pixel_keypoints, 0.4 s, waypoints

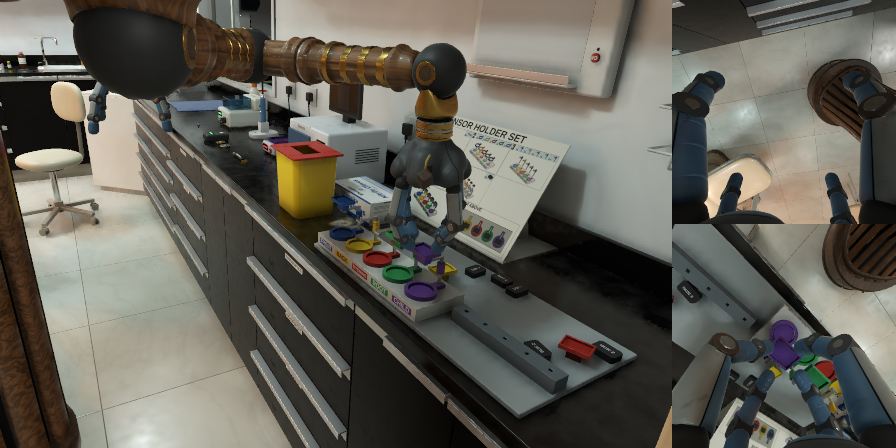R 158 22 862, 0 91 41, -49 -36 79, 46, tips 0 -33 179, 33 0 179, 0 32 179, -33 0 179. L -494 -253 1179, -4 92 39, 89 20 -40, 195, tips 0 110 179, 110 0 179, 0 -110 179, -110 0 179. Base. Camera 506, 4 -92 -39

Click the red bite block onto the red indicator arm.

R619419473625530472597506477t500499500i500500501m500500501r499500500 L291266500 B500500500
